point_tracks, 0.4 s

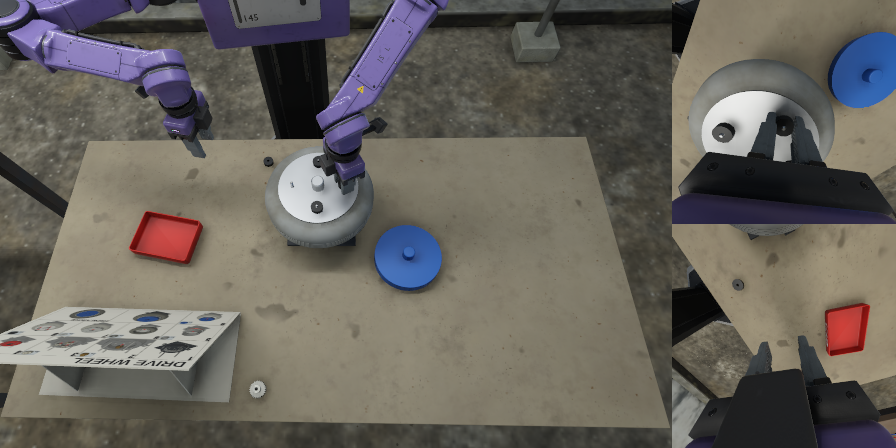R -299 -180 928, 3 42 91, -23 88 -41, 40. L 18 -91 913, 3 42 91, 44 81 -39, 24. Base. Camera 957, -3 -42 -91
0: (181.5, 106.2, 0.819)
1: (205.9, 132.0, 0.940)
2: (196.3, 153.5, 0.915)
10: (342.5, 149.9, 0.804)
11: (347.7, 189.3, 0.904)
12: (338.8, 173.9, 0.921)
base: (0.000, 0.000, 0.000)

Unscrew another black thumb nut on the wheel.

0: (181.6, 106.7, 0.819)
1: (214.4, 139.2, 0.931)
2: (188.2, 146.6, 0.924)
10: (342.6, 150.3, 0.805)
11: (348.0, 182.1, 0.913)
12: (338.9, 181.9, 0.914)
base: (0.000, 0.000, -0.001)
